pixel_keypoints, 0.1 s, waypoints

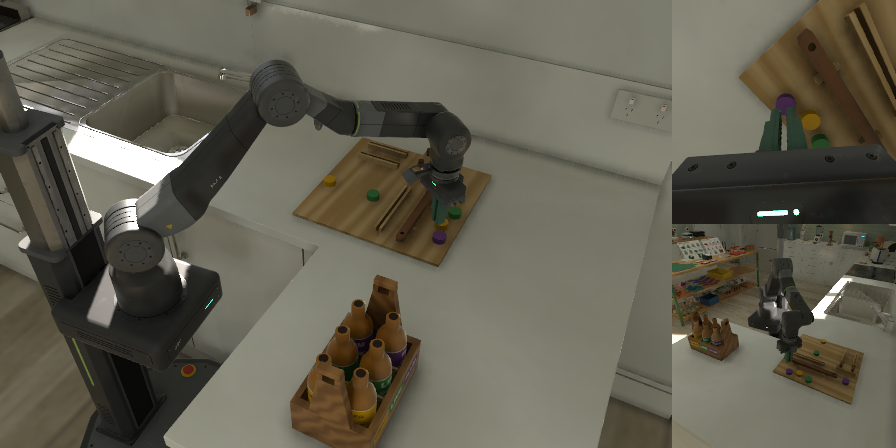R 239 -16 1443, 1 75 66, -46 -58 67, 6. Camera 1924, 0 -76 -65

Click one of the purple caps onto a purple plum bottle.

R608429507612501498595478515
